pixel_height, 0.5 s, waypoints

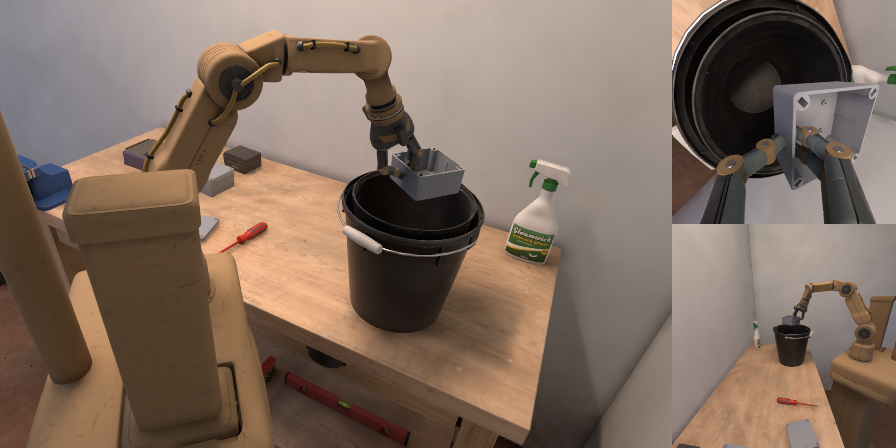R 145 369 736, 37 91 18, 82 -41 40, 0, tips 0 -5 119, 10 7 121, -10 6 121. Camera 703, 3 55 83, 100 -6 0

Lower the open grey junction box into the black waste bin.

R389259132485500531500t500521487i500481490m500480488
